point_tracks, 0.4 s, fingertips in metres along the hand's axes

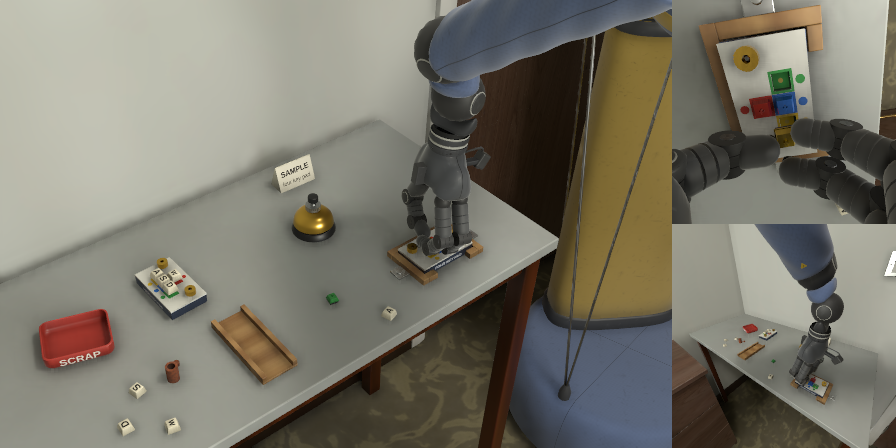R 147 29 1337, -11 82 57, 43 55 -71, 3, tips 0 -15 159, 15 14 161, -15 7 158. Camera 919, 0 -77 -64
0: (439.3, 178.1, 1.269)
1: (422.5, 237.2, 1.346)
2: (429.8, 245.2, 1.329)
3 thumb: (0.000, -0.015, 0.159)
4 index: (0.015, 0.014, 0.161)
5 middle: (-0.015, 0.007, 0.158)

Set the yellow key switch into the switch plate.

0: (440.2, 180.0, 1.269)
1: (423.9, 239.4, 1.345)
2: (430.3, 246.5, 1.331)
3 thumb: (0.000, -0.011, 0.157)
4 index: (0.015, 0.008, 0.158)
5 middle: (-0.015, 0.008, 0.158)
